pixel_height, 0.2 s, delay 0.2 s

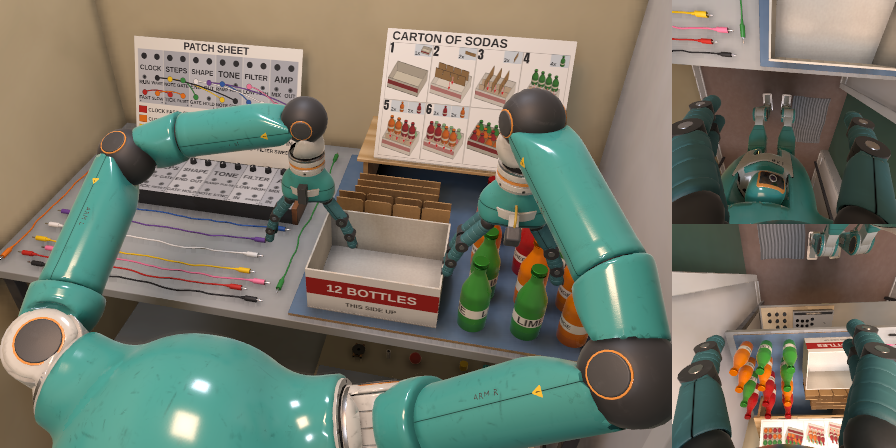R 219 592 626, 0 100 0, -98 0 22, 126, tips 0 -75 146, 12 74 147, -12 74 147. L -57 708 841, 0 100 0, 98 0 -22, 126, tips 0 75 145, 12 -74 147, -12 -74 147. Base. Camera 955, -1 63 78, 100 2 0

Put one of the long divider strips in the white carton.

R501267364500500500483t500512500i500488500m500488500 L308236245501490498484t500488500i500512500m500512500
